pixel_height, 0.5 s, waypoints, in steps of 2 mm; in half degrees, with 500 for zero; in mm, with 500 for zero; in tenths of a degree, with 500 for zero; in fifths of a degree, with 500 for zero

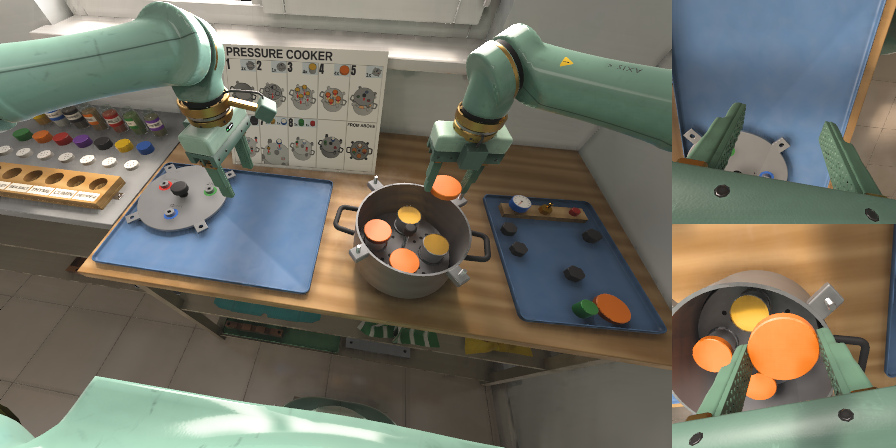R 211 365 357, -1 100 -1, 100 1 -6, 57. L -182 342 356, 1 100 1, -26 1 -96, 66. Base. Head 8 54. Camera 1317, 0 81 59, 100 0 0

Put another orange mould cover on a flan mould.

R414201445499523501490 L236175488 B500500500
